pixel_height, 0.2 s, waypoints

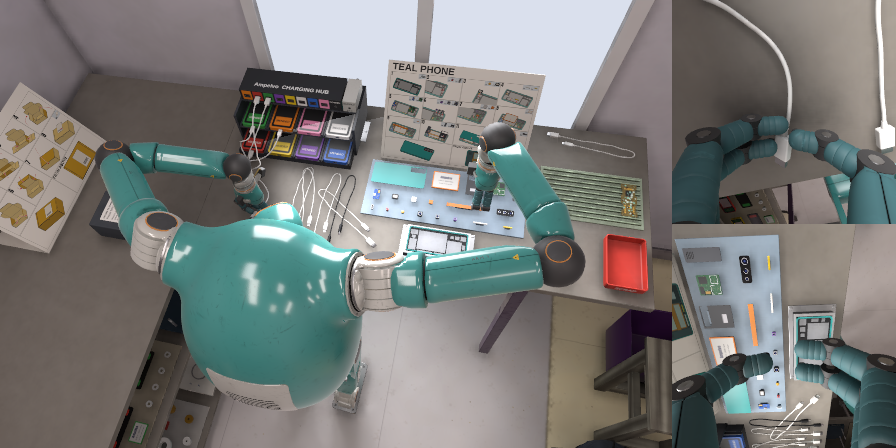R 257 1154 674, -1 100 -1, -21 -1 -98, 18, tips 0 -18 129, 12 17 130, -12 17 131. L -358 1331 761, 0 100 -1, 86 0 -52, 4, tips 0 13 128, 12 -5 131, -12 -13 131. Base. Camera 1348, -8 88 47, 100 9 0

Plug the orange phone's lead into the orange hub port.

R479196193500500500499t500500500i500500500m500501500 L256213011503469506496t500491495i500510494m500508495 B500500500
